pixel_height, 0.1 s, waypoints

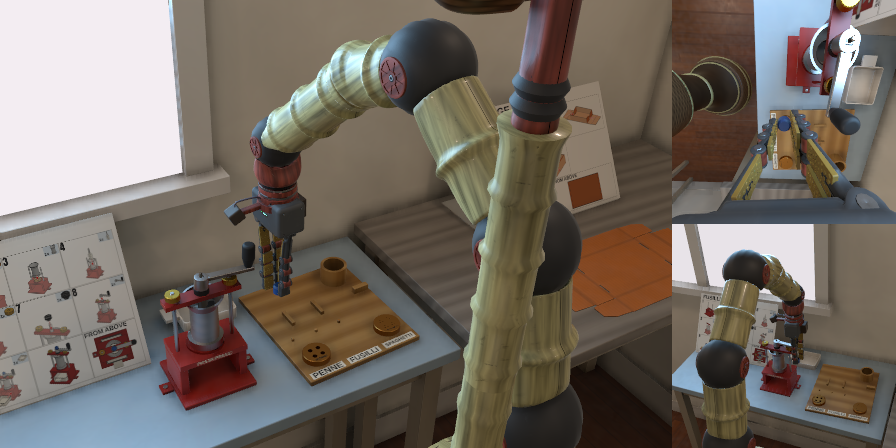R -73 883 1149, 0 100 0, -57 0 82, 20. Camera 1118, 2 55 83, 100 -3 0

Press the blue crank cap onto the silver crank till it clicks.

R257264277499506500480
